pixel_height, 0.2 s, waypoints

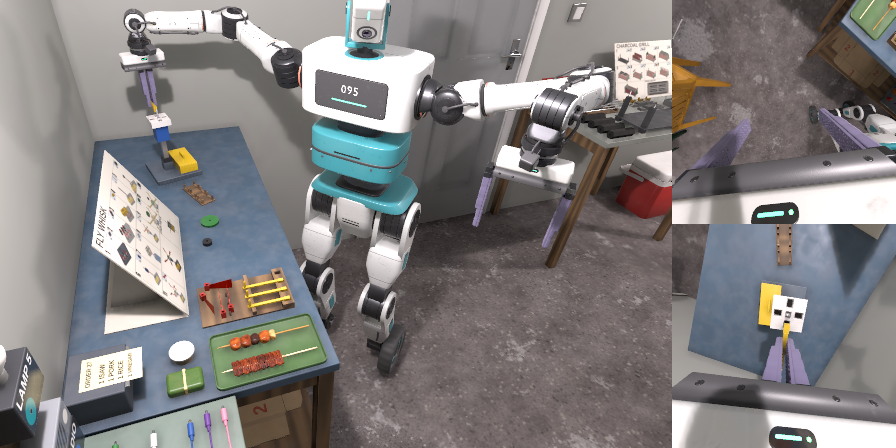R -601 622 1467, 0 100 0, -82 0 -57, 7. L 385 546 723, 0 100 0, -89 0 45, 128. Base. Camera 871, 3 60 80, 100 -5 0

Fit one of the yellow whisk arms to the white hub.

R151103243499500499494 L510228325
